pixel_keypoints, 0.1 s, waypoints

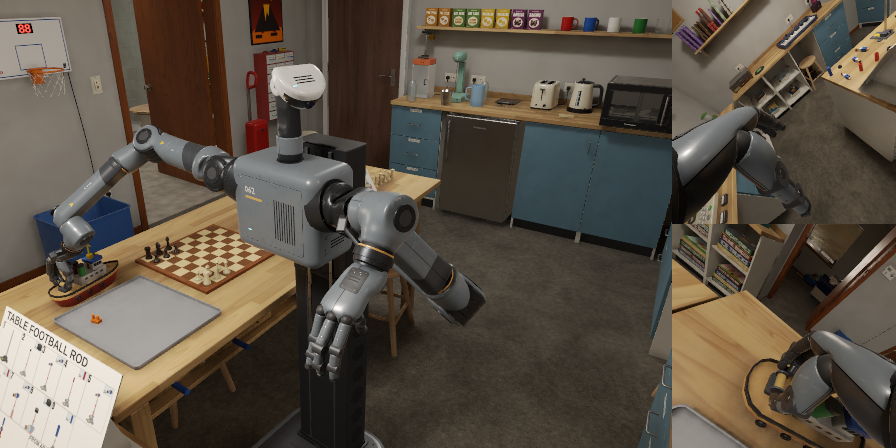R -870 186 1616, -3 92 40, -87 -22 44, 37, tips 17 19 123, 26 73 125, 6 73 125, -13 41 62. L 7 192 808, 0 91 42, 62 -33 72, 96, tips 17 13 122, 29 -106 123, 6 -107 125, -18 -107 121. Base. Camera 914, 0 -91 -42

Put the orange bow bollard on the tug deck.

R219528495232581497223576494t500500500i501500500m500500500r500499503 L503580501 B500500500
